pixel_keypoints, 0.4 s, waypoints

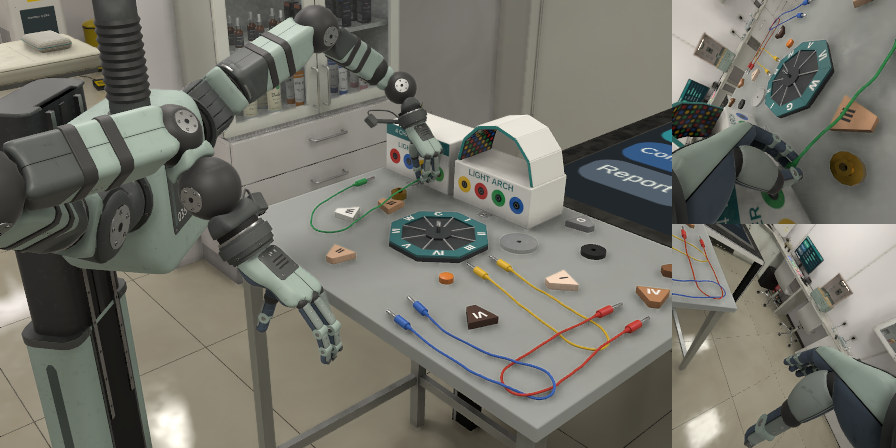R -45 131 896, 3 89 45, 88 19 -44, 81, tips 13 -10 103, 18 89 104, 3 90 105, -11 90 102. L 192 -104 1685, 4 83 55, -57 -44 70, 7, tips 13 -28 105, 20 -46 105, 5 -49 106, -8 -36 47. Base. Camera 718, -3 -89 -45

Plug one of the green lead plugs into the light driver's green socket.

R457530500427648500499680501 L589353503584423501590428504t502477490i497511496m500512495r500501501 B500500500
